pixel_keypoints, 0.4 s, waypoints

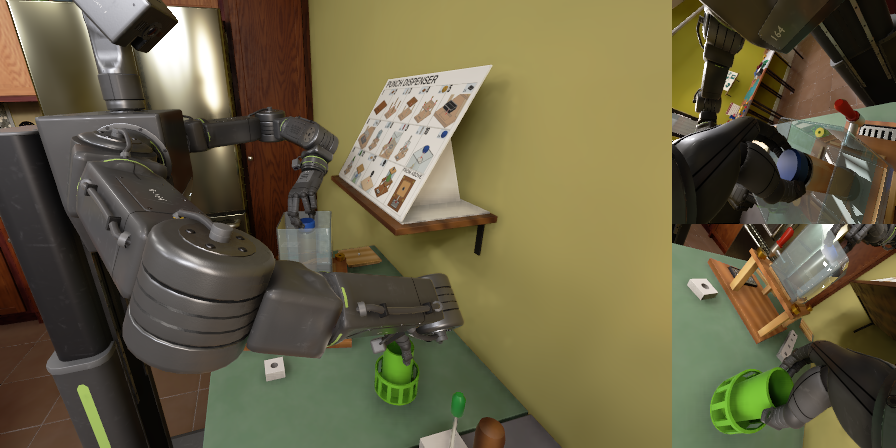R 113 222 596, 16 86 47, -29 -42 86, 47, tips 13 9 105, 20 69 105, 6 69 105, -8 36 47, -18 35 42. L -72 -5 762, 14 97 21, 48 -25 84, 38, tips 14 -12 104, 20 -62 105, 6 -62 105, -9 -36 47, -18 -35 42. Base. Camera 549, -2 -93 -36

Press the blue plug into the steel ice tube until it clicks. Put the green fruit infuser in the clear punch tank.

R556604501568696512555665490t500519497i499492499m500490498r500500500l500500500 L460423503473497496463504512t501486498i499508499m500507498r500500500l501501501 B500500500
